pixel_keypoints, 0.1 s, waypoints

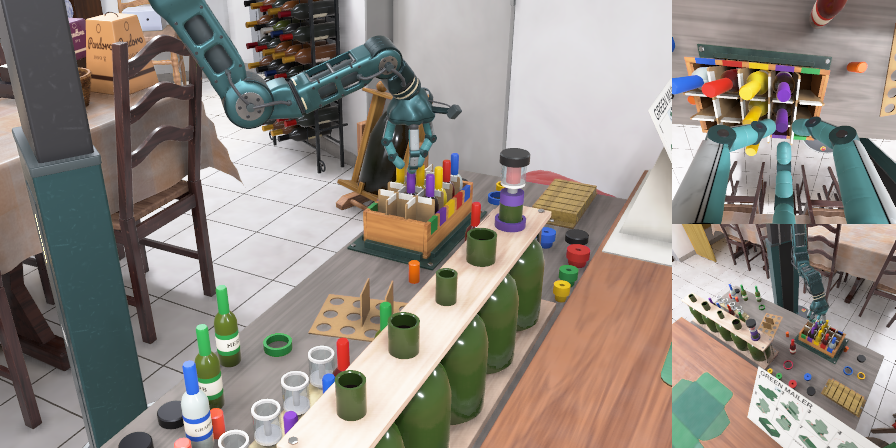R 153 -125 1531, 4 90 44, -83 28 -48, 24, tips 0 -20 152, 17 10 152, -18 10 152. Base. Camera 751, -4 -90 -44

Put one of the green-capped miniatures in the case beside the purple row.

R566311482577393482556401482t500498500i502501500m498501500 B500500500
